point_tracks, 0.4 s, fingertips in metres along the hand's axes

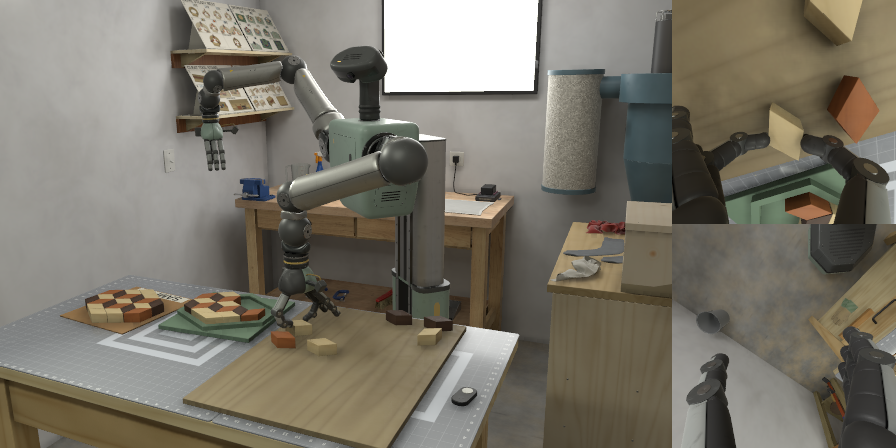R -442 -219 2214, 2 97 23, 33 21 -92, 126, tips 0 -75 145, 23 74 147, 0 74 147, -23 74 147. L -90 241 1471, 2 97 23, -77 16 -61, 31, tips 0 27 129, 23 -100 131, 0 -22 130, -23 -99 133. Base. Camera 1570, -2 -97 -23
0: (210.4, 129.0, 2.186)
1: (209.9, 160.1, 2.281)
2: (215.8, 165.1, 2.147)
3 thumb: (0.000, -0.075, 0.145)
4 index: (0.023, 0.074, 0.147)
5 middle: (0.000, 0.074, 0.147)
6 ring: (-0.023, 0.074, 0.147)
10: (295.8, 275.6, 1.444)
11: (288.9, 326.0, 1.456)
12: (306.1, 320.5, 1.487)
13 thumb: (0.000, 0.027, 0.129)
14 index: (0.023, -0.100, 0.131)
15 middle: (0.000, -0.022, 0.130)
16 ring: (-0.023, -0.099, 0.133)
base: (0.000, 0.000, 0.000)

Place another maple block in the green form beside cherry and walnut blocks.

0: (210.3, 129.1, 2.186)
1: (209.9, 160.1, 2.281)
2: (215.8, 165.1, 2.146)
10: (295.9, 274.9, 1.443)
11: (291.7, 324.5, 1.460)
12: (303.5, 320.7, 1.482)
13 thumb: (0.000, 0.022, 0.128)
14 index: (0.023, -0.090, 0.139)
15 middle: (0.000, -0.018, 0.129)
16 ring: (-0.023, -0.091, 0.138)
base: (0.000, 0.000, -0.001)
